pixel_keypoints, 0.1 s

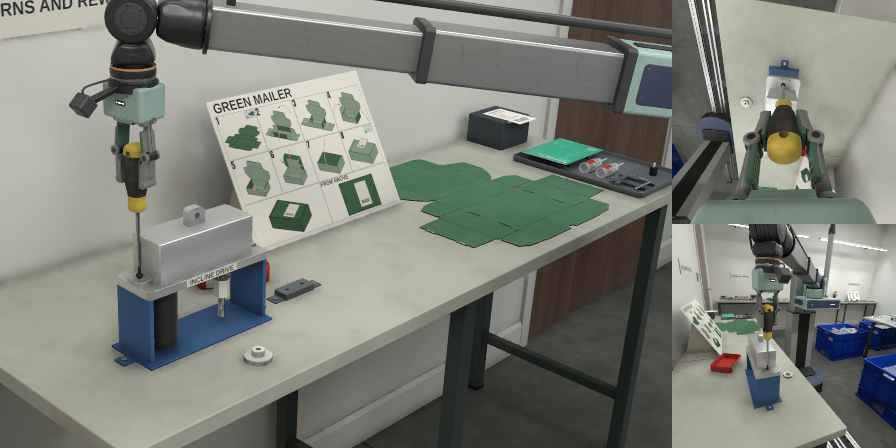R -285 -71 1490, -5 93 37, -83 -24 50, 31. Camera 1581, 5 -93 -38

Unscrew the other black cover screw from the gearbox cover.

R298305500316428510284427491
